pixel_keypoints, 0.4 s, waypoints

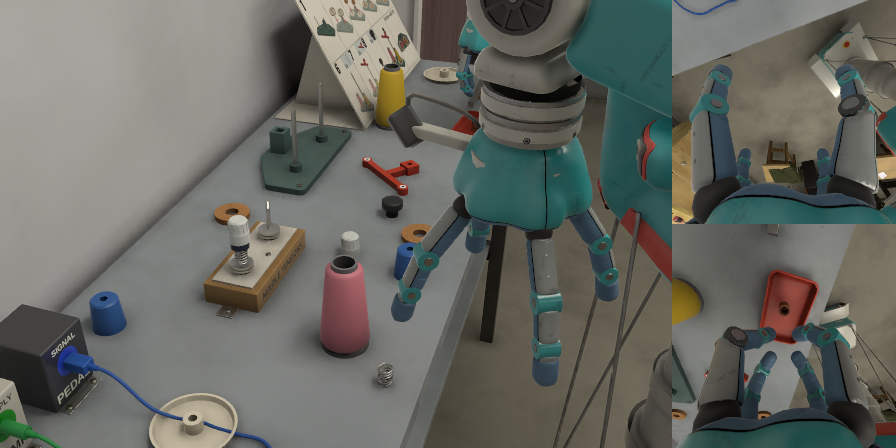R 261 -249 1351, 2 85 52, 57 42 -71, 29, tips 0 -21 123, 21 0 123, 0 21 123, -21 0 123. L 118 50 515, 2 85 52, -13 -52 85, 126, tips 0 73 123, 73 0 123, 0 -73 123, -73 0 123. Base. Camera 599, -1 -85 -52

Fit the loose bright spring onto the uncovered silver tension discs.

R642183430625280435646294430t500499500i500500499m500500499r500500500 L688374501 B499500500
